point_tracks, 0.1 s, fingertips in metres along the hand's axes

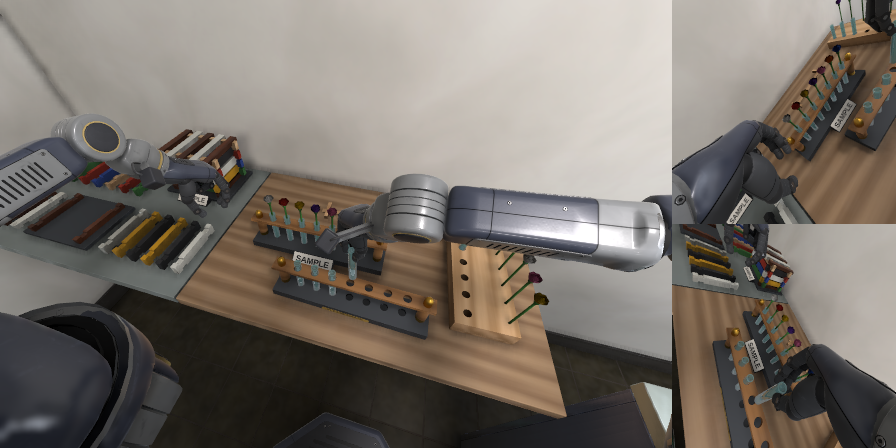R 34 54 523, 0 68 73, -41 -67 63, 11, tips 15 33 124, 24 60 126, 7 58 125, -10 40 63, -22 39 57. L -279 -39 591, 0 68 73, -66 55 -52, 32, tips 14 -23 124, 24 -70 125, 6 -70 125, -10 -40 66, -22 -39 59. Base. Camera 632, 0 -68 -73
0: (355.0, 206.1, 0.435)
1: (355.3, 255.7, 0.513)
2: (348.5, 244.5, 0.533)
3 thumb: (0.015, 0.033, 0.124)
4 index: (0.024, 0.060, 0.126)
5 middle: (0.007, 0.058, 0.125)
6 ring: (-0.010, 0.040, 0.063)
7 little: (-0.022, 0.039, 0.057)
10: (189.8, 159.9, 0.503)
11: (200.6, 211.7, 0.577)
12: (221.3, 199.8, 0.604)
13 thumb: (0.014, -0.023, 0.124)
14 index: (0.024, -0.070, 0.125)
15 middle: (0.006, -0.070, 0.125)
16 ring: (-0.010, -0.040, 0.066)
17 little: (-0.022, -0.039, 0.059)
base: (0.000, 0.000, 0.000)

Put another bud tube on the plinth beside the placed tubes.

0: (355.4, 207.0, 0.436)
1: (353.9, 254.4, 0.518)
2: (349.5, 247.0, 0.530)
3 thumb: (0.015, 0.037, 0.124)
4 index: (0.024, 0.058, 0.125)
5 middle: (0.006, 0.057, 0.125)
7 little: (-0.021, 0.039, 0.057)
10: (189.7, 159.9, 0.503)
11: (200.5, 211.7, 0.577)
12: (221.2, 199.8, 0.604)
16 ring: (-0.010, -0.040, 0.065)
17 little: (-0.021, -0.039, 0.059)
